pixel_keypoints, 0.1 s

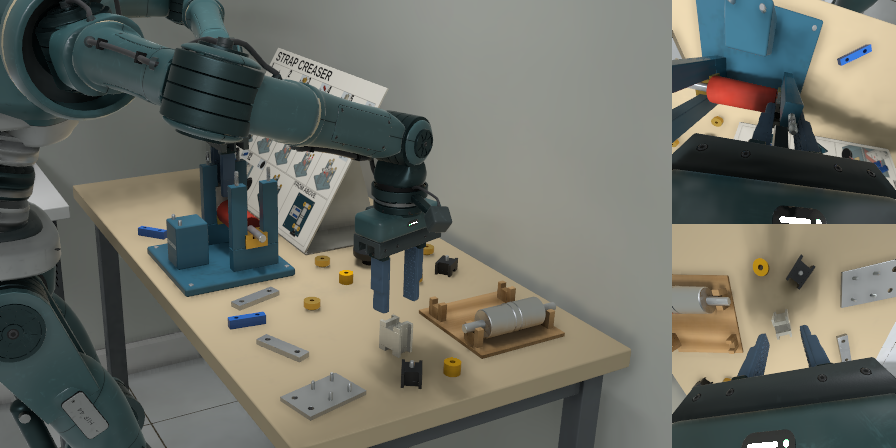R 78 92 1163, 0 94 35, -74 23 -63, 44. L -183 -62 1477, -1 93 36, -47 -32 82, 25. Base. Camera 576, 1 -94 -35

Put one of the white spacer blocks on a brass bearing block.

R562474500 L385338501384440498392450503 B500500500
